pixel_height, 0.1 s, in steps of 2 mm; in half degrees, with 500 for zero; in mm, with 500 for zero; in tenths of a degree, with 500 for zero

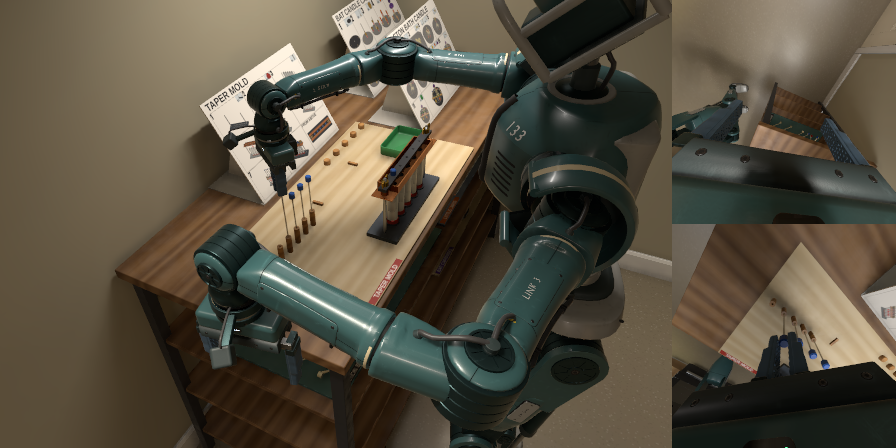R -158 685 939, 0 100 0, -44 0 90, 12. L -148 634 451, 0 100 0, -95 0 31, 110. Base. Camera 1742, -4 65 76, 100 5 0

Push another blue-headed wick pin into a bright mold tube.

R281168552500500500488 L255363554 B500500500
